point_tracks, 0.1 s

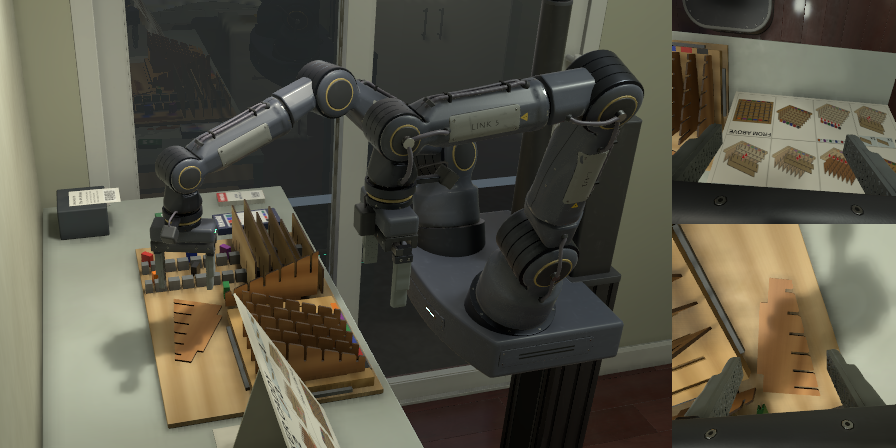R -274 104 1579, -3 88 47, -100 -3 -1, 76. L 68 74 1231, -3 88 47, 29 46 -84, 110. Base. Camera 987, 4 -88 -47
0: (182.1, 222.1, 1.522)
1: (211.5, 280.9, 1.579)
2: (159.1, 279.2, 1.578)
10: (388.2, 199.4, 1.175)
11: (398.8, 299.0, 1.177)
12: (368.1, 252.4, 1.286)
base: (0.000, 0.000, 0.000)

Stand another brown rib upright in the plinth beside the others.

0: (186.3, 247.2, 1.534)
1: (215.3, 304.6, 1.591)
2: (163.2, 303.1, 1.590)
10: (387.9, 199.2, 1.175)
11: (398.6, 298.8, 1.177)
12: (368.0, 252.2, 1.286)
